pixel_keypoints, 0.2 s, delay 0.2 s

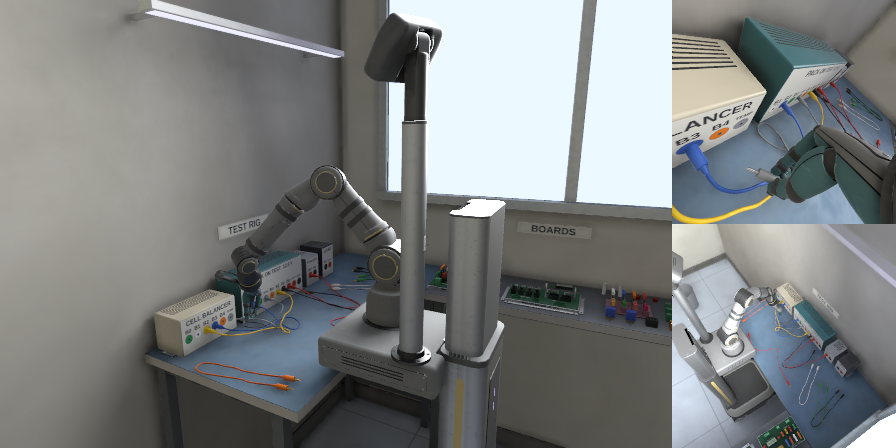R -263 278 1305, -17 98 8, 29 -3 96, 5, tips 9 24 105, 16 40 104, 4 43 104. Base. Camera 625, -2 -98 -22

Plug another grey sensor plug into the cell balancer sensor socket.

R422579486419641475419639469t505520494i501490495m500497499
